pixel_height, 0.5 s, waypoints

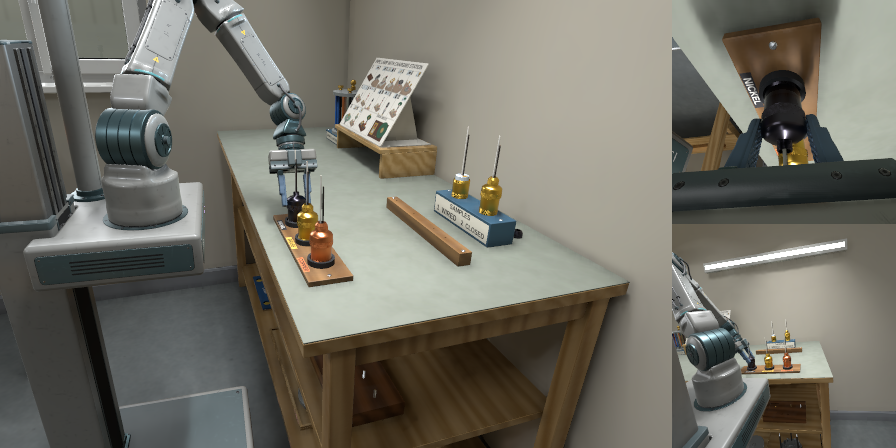R -87 360 993, 12 87 -48, 97 0 25, 46. Base. Camera 432, 1 39 92, 100 -2 0

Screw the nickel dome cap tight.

R296202066500636500490 B500500500
